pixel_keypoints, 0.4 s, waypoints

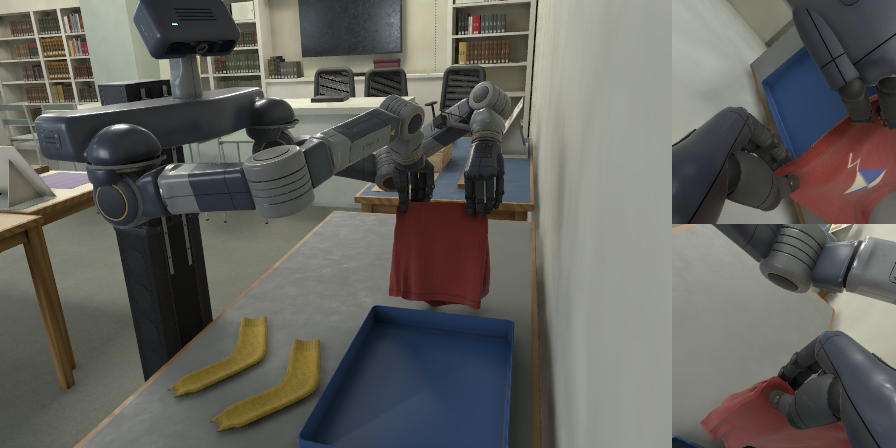R 152 -39 1140, 5 94 32, 33 -32 89, 1, tips 17 42 123, 19 59 127, 3 55 126, -13 50 122, -28 50 109. L 287 -31 1094, 5 95 32, 33 -32 89, 2, tips 14 -33 124, 21 -50 126, 3 -51 126, -13 -47 121, -28 -49 109. Base. Camera 599, -5 -94 -32

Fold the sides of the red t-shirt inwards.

R571385525571467527572464521t502527486i500477491m501489495r500498499l500500500 L639386526637468523636471528t506464483i498520490m502511494r500500500l500499500 B507471500
